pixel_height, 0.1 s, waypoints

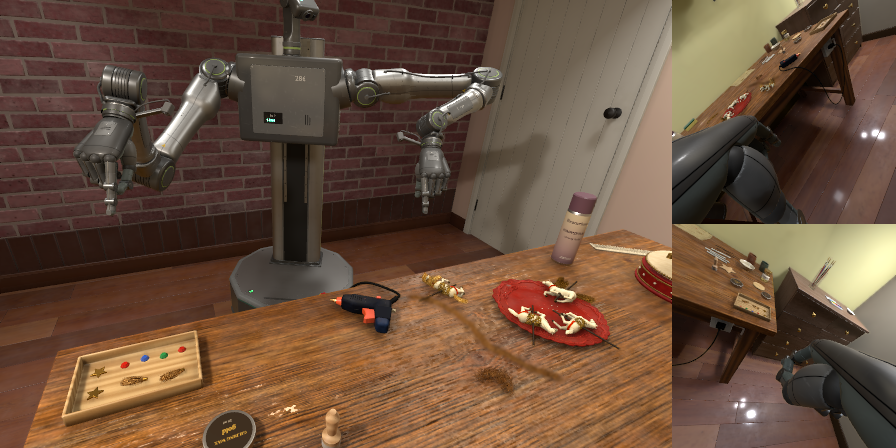R -450 293 724, 0 100 0, -4 0 -100, 0, tips 39 93 113, 34 126 148, 6 48 76, -12 45 70, -26 45 65. L 289 386 1034, 0 100 0, 4 0 100, 83, tips 18 13 147, 18 -124 147, 7 -51 89, -12 -48 79, -26 -46 71. Camera 426, 2 42 91, 100 -5 0

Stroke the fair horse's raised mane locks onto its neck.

R124195133500500500500t501499500i500505498m500500500r500500500l500500500 L421201041500500500497t500500500i500508502m500500500r500500500l500500500
